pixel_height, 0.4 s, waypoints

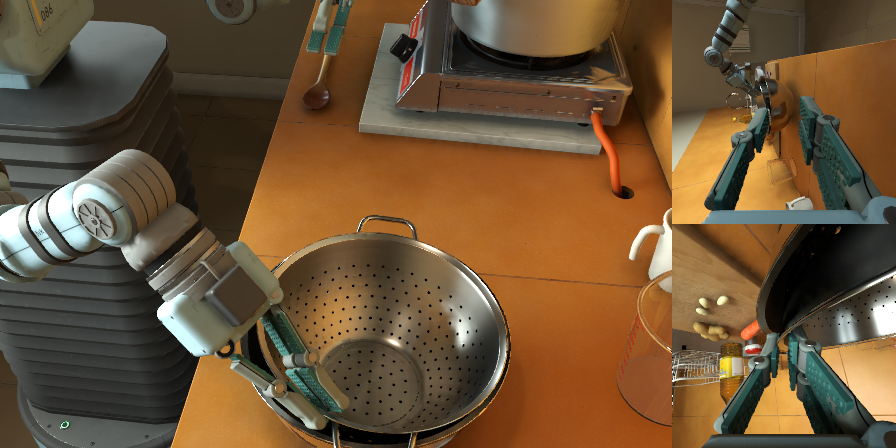R -20 495 314, 64 66 -39, 61 -13 78, 8. L -19 443 883, -21 33 -92, 4 94 33, 32. Camera 638, 0 68 74, 100 0 0

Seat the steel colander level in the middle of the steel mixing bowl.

R312399143498501501492 L323032195500500500500
